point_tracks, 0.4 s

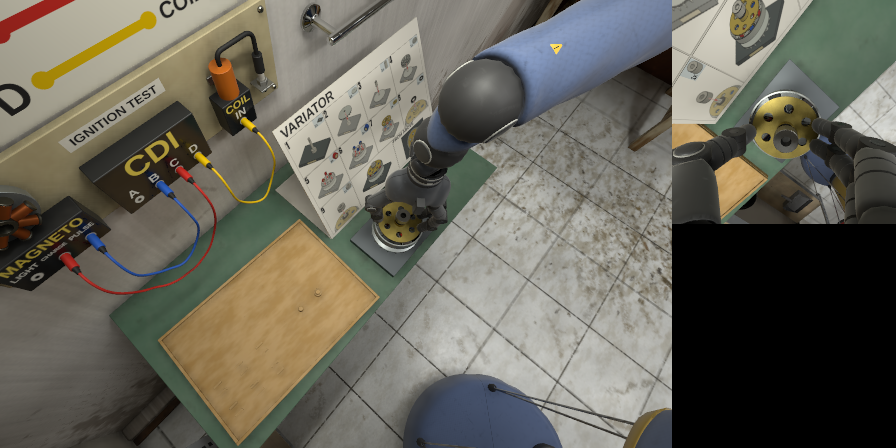R 139 -14 717, -4 39 92, 100 8 1, 72, tips 0 -48 177, 15 46 178, -15 46 178. Base. Camera 750, 4 -39 -92
0: (414.6, 189.2, 0.607)
1: (378.7, 214.8, 0.717)
2: (421.7, 218.3, 0.718)
3: (0.000, -0.048, 0.177)
4: (0.015, 0.046, 0.178)
5: (-0.015, 0.046, 0.178)
base: (0.000, 0.000, 0.000)

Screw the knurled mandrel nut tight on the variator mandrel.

0: (415.6, 187.6, 0.600)
1: (379.2, 213.6, 0.710)
2: (422.7, 217.2, 0.711)
3: (0.000, -0.048, 0.176)
5: (-0.015, 0.046, 0.179)
